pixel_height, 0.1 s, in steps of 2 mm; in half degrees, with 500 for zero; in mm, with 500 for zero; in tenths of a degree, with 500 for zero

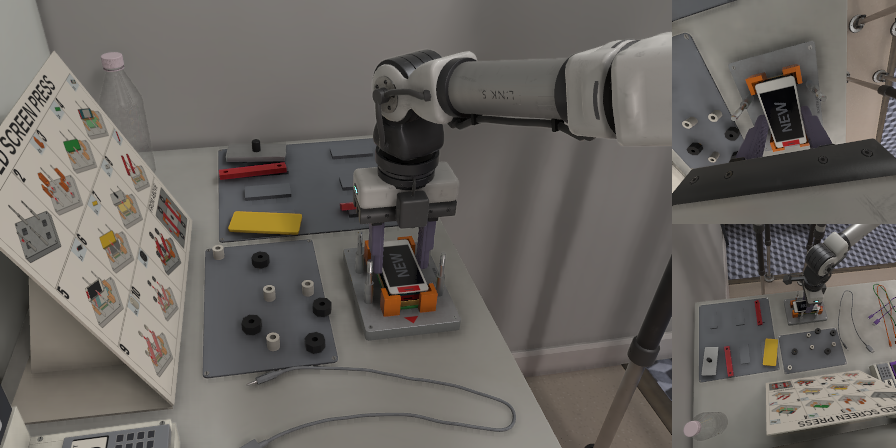R 78 467 598, 0 100 0, 99 0 15, 46. Base. Camera 1268, 0 57 82, 100 0 0

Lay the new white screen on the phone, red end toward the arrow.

R398265395500500500495 B500500500
